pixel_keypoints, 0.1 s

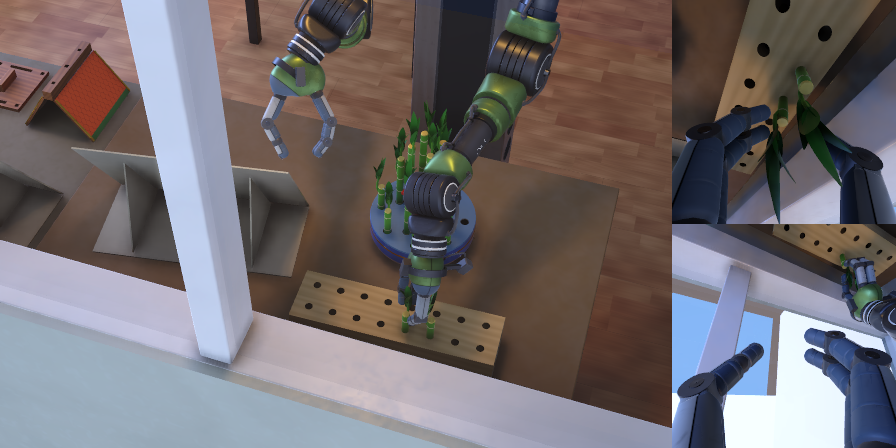R -58 -126 1654, 4 99 15, 99 -6 15, 41, tips 0 -29 146, 12 28 147, -12 28 147. L 135 151 1794, -15 65 74, 11 76 -64, 28, tips 0 23 146, 12 -22 147, -12 -22 147. Base. Camera 1602, -2 -65 -76

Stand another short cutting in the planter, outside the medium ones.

R461276500445387500484384500t500499500i500500500m500500500 L584571508572646509568619506t500496500i500504500m500505500 B500500500
